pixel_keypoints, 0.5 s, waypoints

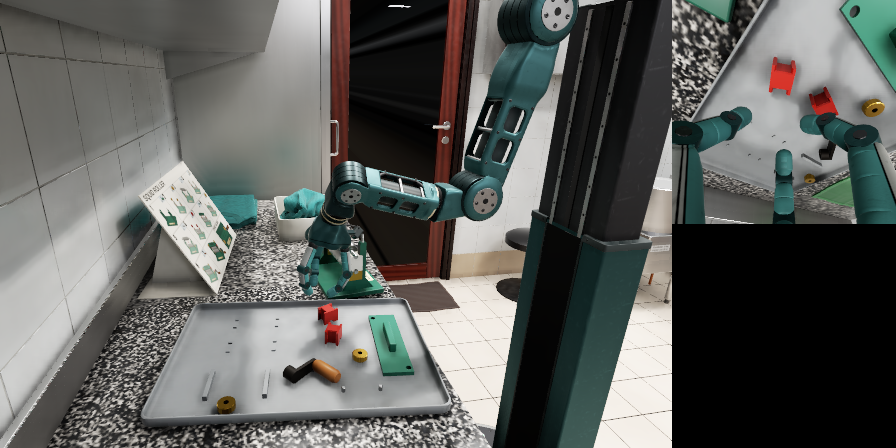R -37 134 877, -19 97 15, 28 20 -94, 49, tips 0 -45 153, 24 14 153, -23 13 153. Base. Camera 1358, 1 -94 -33

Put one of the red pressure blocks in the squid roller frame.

R496521486488589502505607521t500500500i500500500m500500500 B500500500
